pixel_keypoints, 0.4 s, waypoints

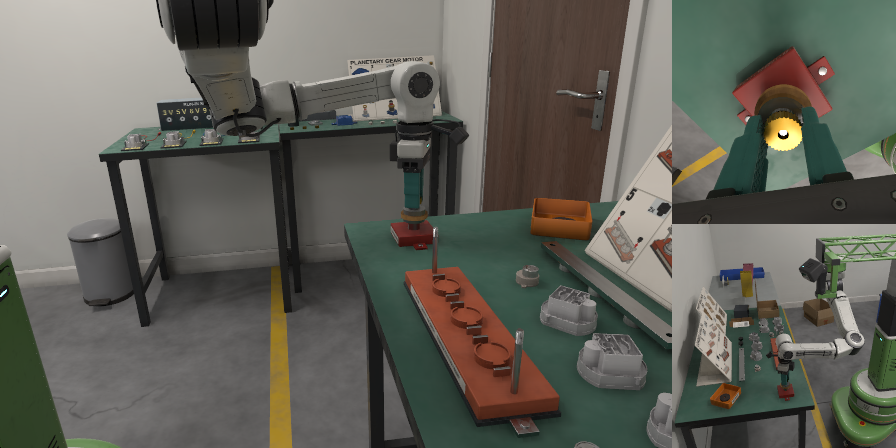R 156 -51 1019, 5 93 36, -30 35 -88, 32. Base. Camera 411, -4 -93 -36

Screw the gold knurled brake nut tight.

R577372500577459486575463514 B500500500
